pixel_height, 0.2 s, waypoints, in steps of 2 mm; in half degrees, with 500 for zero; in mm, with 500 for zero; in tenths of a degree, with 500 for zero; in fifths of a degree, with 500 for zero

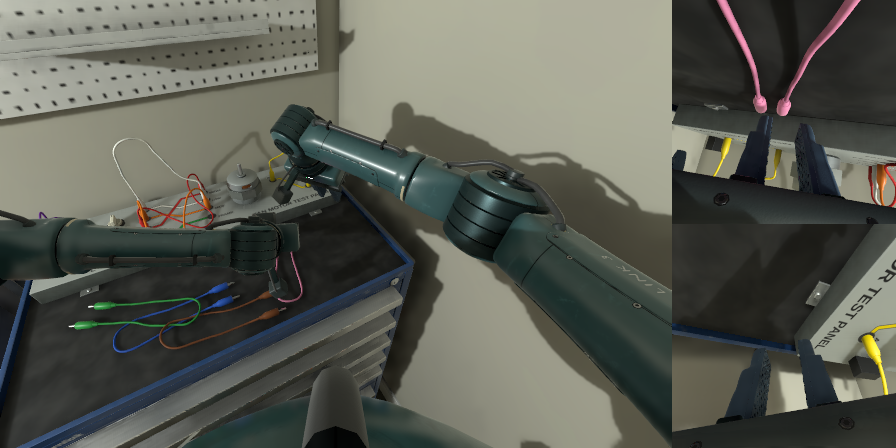R -14 386 512, 23 88 41, -89 2 45, 26. L -128 428 430, -6 63 77, -100 1 -9, 22. Base. Head 0 43. Camera 1426, 0 68 73, 100 0 0

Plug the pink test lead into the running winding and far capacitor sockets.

R328192520500501500500 L275232492500501499500 B500500500
